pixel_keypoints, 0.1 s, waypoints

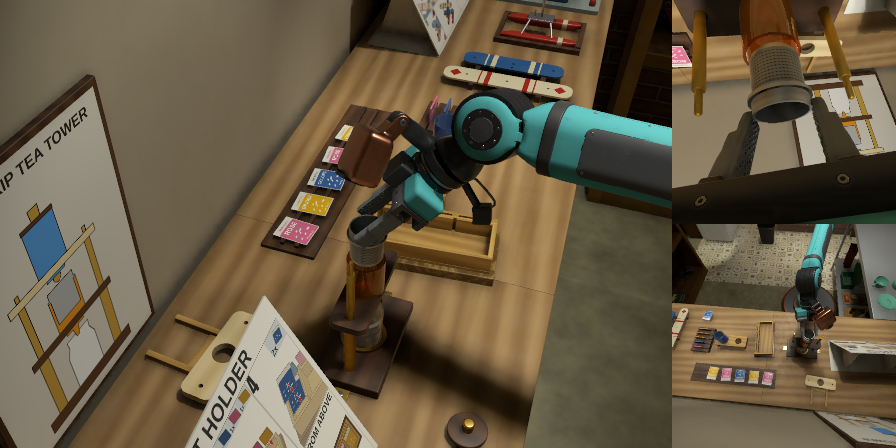R 41 -1 987, -66 52 55, -10 66 -74, 49. Base. Camera 918, 0 -74 -67

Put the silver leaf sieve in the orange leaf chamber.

R593433508531484504528527511 B500500500
